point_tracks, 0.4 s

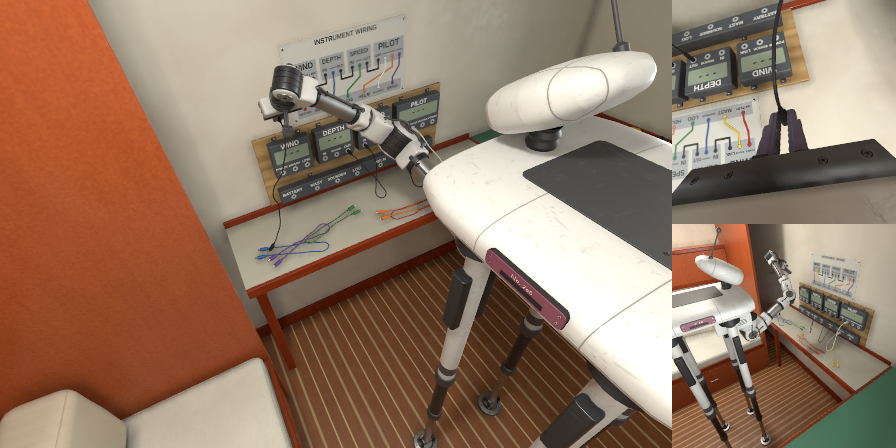R -168 -314 1019, -25 4 97, -90 36 -25, 11. Base. Camera 1705, -11 -72 -68
0: (281.4, 99.6, 0.902)
1: (282.2, 113.6, 1.022)
2: (272.1, 116.7, 1.015)
base: (0.000, 0.000, 0.000)

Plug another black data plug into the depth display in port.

0: (314.4, 112.5, 0.951)
1: (311.0, 127.8, 1.070)
2: (305.0, 129.8, 1.065)
